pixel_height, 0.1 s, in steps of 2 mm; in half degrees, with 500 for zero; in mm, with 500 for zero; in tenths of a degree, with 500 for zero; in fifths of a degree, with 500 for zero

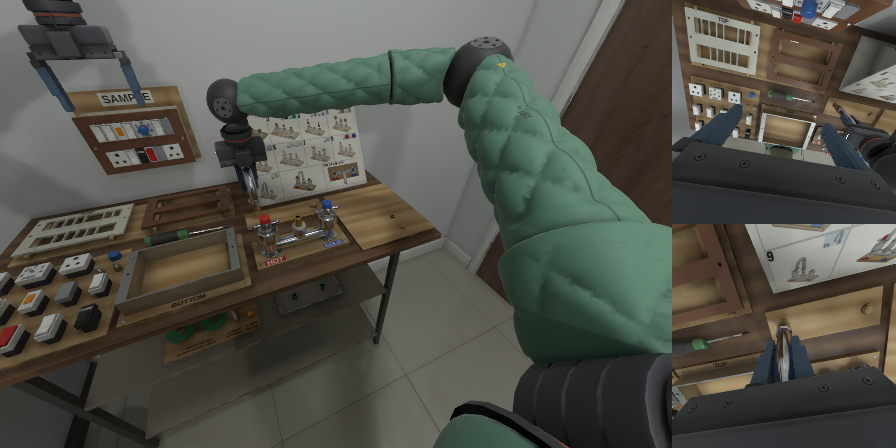R -233 332 585, -2 100 5, 91 0 41, 21. L -470 118 543, 0 100 0, 92 0 39, 110. Base. Head -23 38. Camera 1294, 0 62 78, 100 0 0

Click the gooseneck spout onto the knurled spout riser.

R249172502500500500480 L104101588 B500500500
